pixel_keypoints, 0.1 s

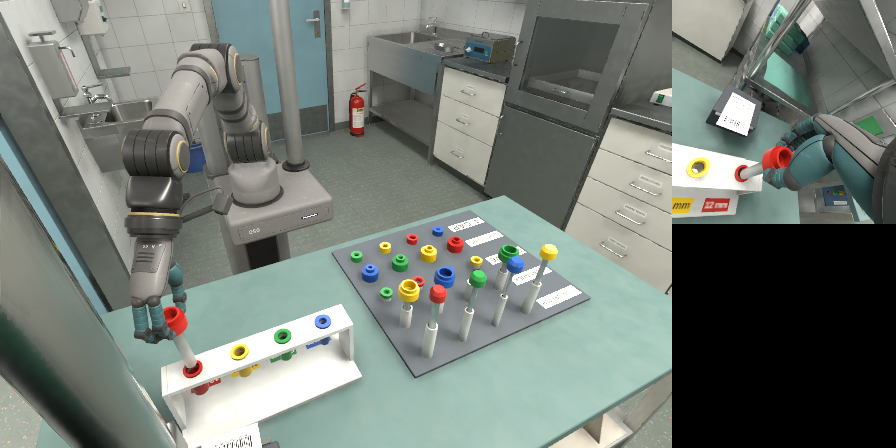R -217 128 479, 4 81 58, -9 58 -81, 29, tips 13 17 105, 18 58 105, 3 59 105. Base. Camera 595, -3 -82 -58

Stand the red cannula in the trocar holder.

R307547505344634492332664518t501514497i499492498m501494498 B500500500
